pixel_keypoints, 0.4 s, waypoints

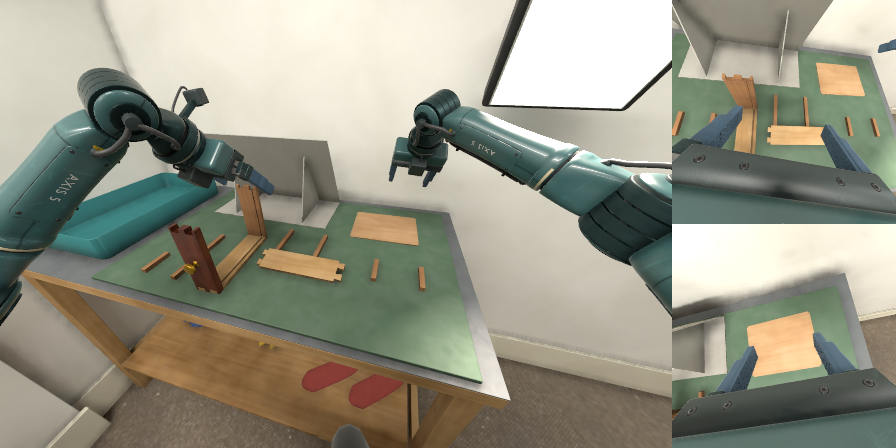R 193 -120 596, 6 38 92, 97 19 -14, 78. L -185 -82 450, 29 25 92, 91 23 -35, 110. Base. Camera 408, 0 -85 -53

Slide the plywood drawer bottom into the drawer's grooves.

R584385500 L355387500 B499481500
